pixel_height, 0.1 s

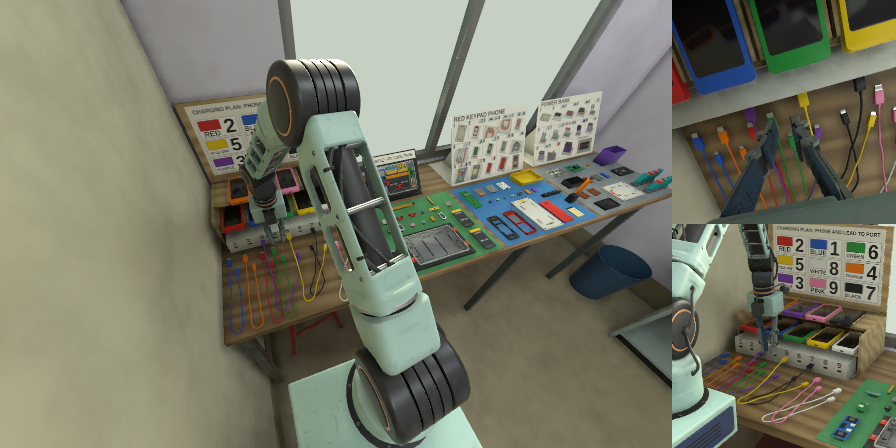R -201 636 527, -2 100 8, 95 -1 32, 22. Base. Camera 709, 0 74 68, 100 0 0

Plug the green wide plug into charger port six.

R270239069500500500500
